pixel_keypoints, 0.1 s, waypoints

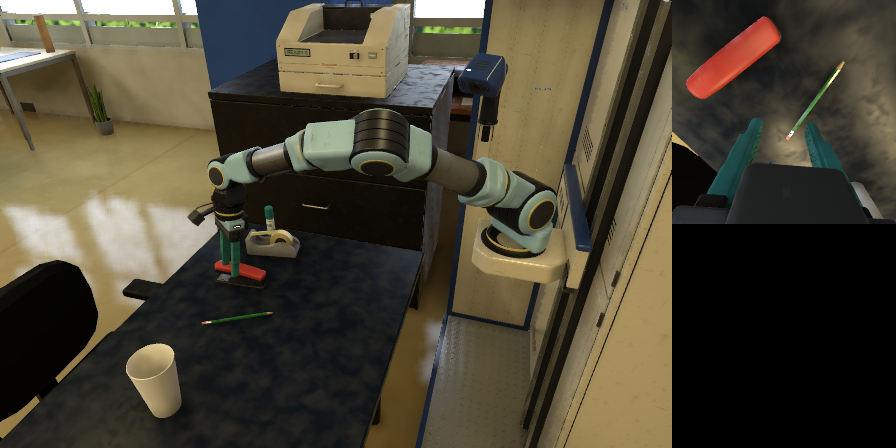R -256 101 1097, -9 88 46, 58 42 -70, 45. Camera 783, -4 -85 -53

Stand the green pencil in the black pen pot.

R398512492391566492399589488
